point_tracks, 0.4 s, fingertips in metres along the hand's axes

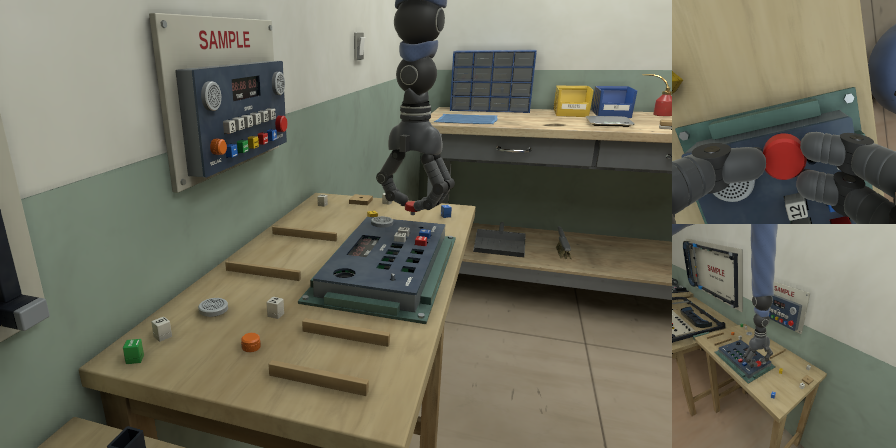R 160 -38 1056, 2 94 33, 81 18 -56, 23, tips 0 -25 159, 15 21 161, -15 21 160. Base. Camera 404, -2 -94 -34
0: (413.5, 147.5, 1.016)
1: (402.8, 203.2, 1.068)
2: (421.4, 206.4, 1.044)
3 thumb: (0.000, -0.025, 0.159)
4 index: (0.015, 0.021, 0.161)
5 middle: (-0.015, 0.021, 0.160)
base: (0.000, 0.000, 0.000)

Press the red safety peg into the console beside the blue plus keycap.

0: (421.1, 154.8, 0.988)
1: (413.0, 212.3, 1.035)
2: (425.9, 214.5, 1.019)
3 thumb: (0.000, -0.011, 0.153)
4 index: (0.015, 0.008, 0.154)
5 middle: (-0.015, 0.009, 0.153)
